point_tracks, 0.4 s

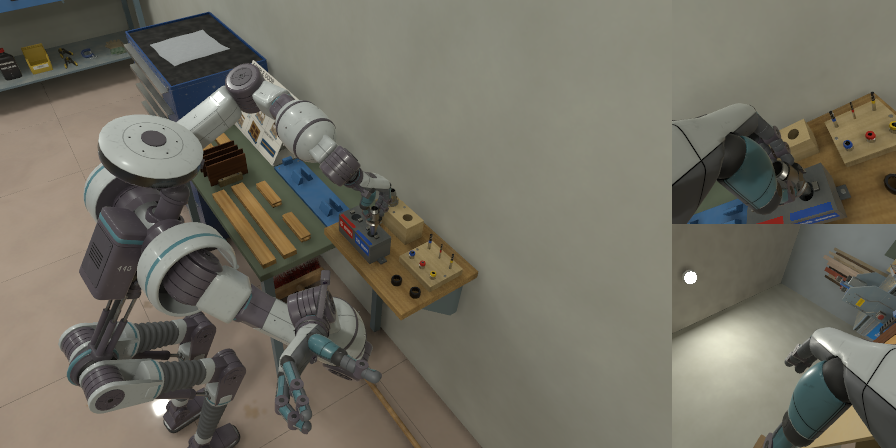R 4 272 824, 64 40 -66, -77 26 -58, 119, tips 21 -14 152, 30 130 154, 6 130 154. L 115 -35 1553, 2 73 69, -74 47 -48, 20, tips 22 -37 153, 33 -78 155, 8 -78 155. Camera 1217, -1 -72 -69
0: (293.9, 350.6, 0.903)
1: (369.4, 374.3, 0.865)
2: (302.6, 413.6, 0.784)
3: (0.021, -0.014, 0.152)
4: (0.030, 0.130, 0.154)
5: (0.006, 0.130, 0.154)
10: (374.5, 180.2, 1.470)
11: (368.3, 214.5, 1.543)
12: (377.8, 208.4, 1.562)
13: (0.022, -0.037, 0.153)
14: (0.033, -0.078, 0.155)
15: (0.008, -0.078, 0.155)

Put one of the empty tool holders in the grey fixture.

0: (293.4, 350.8, 0.903)
1: (368.9, 374.5, 0.864)
2: (302.0, 413.9, 0.783)
5: (0.006, 0.130, 0.155)
10: (373.8, 189.8, 1.494)
11: (369.9, 222.3, 1.569)
12: (374.5, 217.7, 1.584)
13: (0.023, -0.059, 0.146)
14: (0.032, -0.066, 0.151)
15: (0.008, -0.066, 0.150)
